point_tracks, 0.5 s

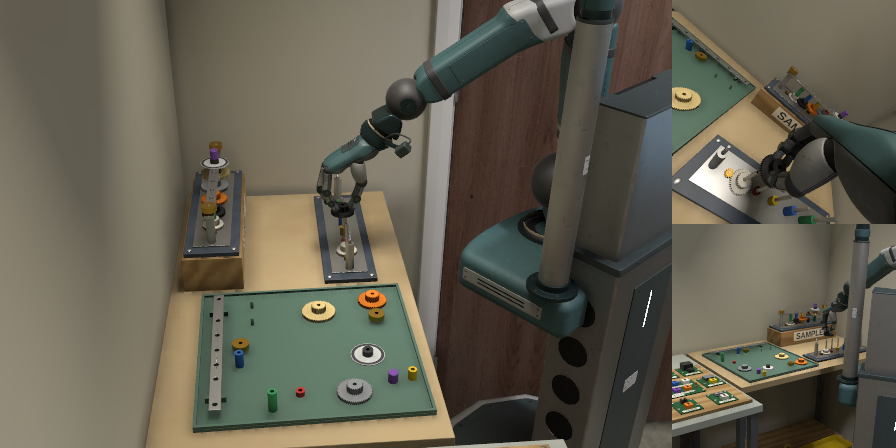R 13 -39 1542, 0 87 49, -100 -1 1, 15, tips 15 31 124, 24 61 125, 6 62 125. Base. Camera 1641, 0 -87 -49
0: (342.4, 145.1, 1.483)
1: (351.0, 202.7, 1.542)
2: (332.6, 202.5, 1.542)
3: (0.015, 0.031, 0.124)
4: (0.024, 0.061, 0.125)
5: (0.006, 0.062, 0.125)
base: (0.000, 0.000, 0.000)

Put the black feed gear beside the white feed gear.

0: (344.8, 146.1, 1.504)
1: (349.5, 202.7, 1.563)
2: (338.8, 202.4, 1.564)
3: (0.016, 0.041, 0.121)
4: (0.023, 0.056, 0.124)
5: (0.006, 0.058, 0.124)
